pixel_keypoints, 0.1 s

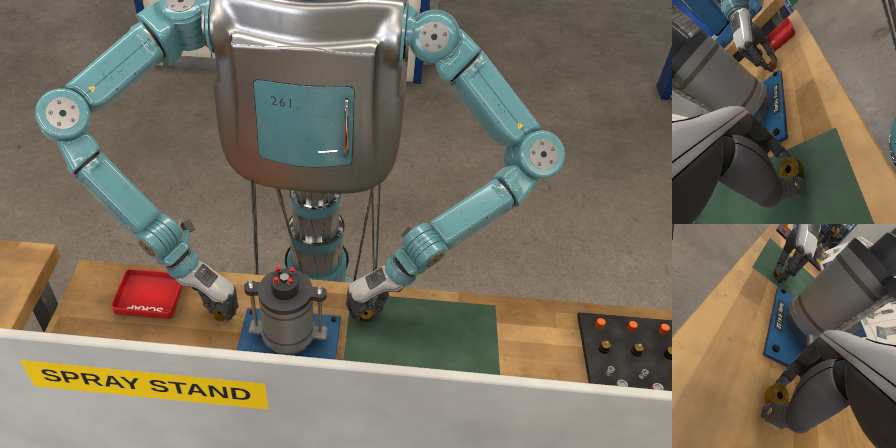R -240 184 1466, 0 70 72, 90 32 -30, 14, tips 15 26 124, 15 64 126, 7 45 63. L 62 187 1466, -1 70 71, 97 -17 18, 12, tips 16 -28 124, 15 -65 126, 6 -45 63. Base. Camera 1190, 1 -70 -71

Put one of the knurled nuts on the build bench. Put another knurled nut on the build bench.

R378574500377624501393635499t500500500i500500500m500500501 L531576500538629500520634499t500501500i501498500m500501500 B500500500
